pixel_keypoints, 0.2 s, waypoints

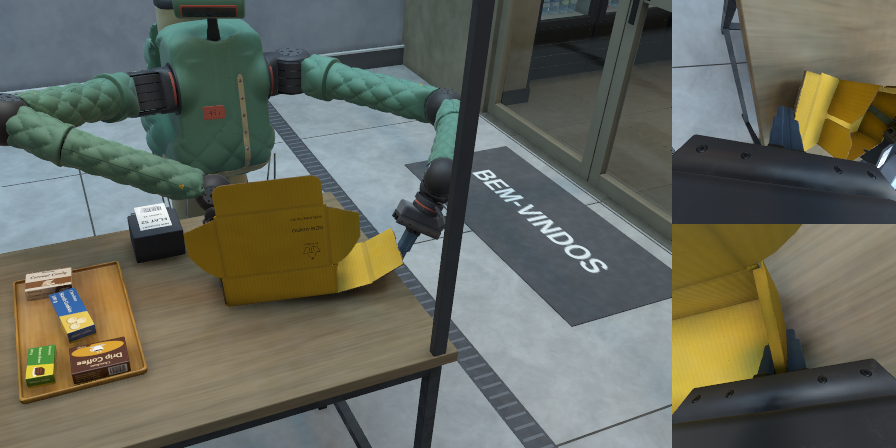R -253 134 1663, 11 98 17, -99 12 -5, 9. L 149 71 1674, -45 85 27, -88 -36 -31, 0. Base. Camera 1036, 2 -84 -54

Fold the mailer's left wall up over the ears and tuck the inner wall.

R390511504397587502389588501 L578470492551534494558538493 B500500499
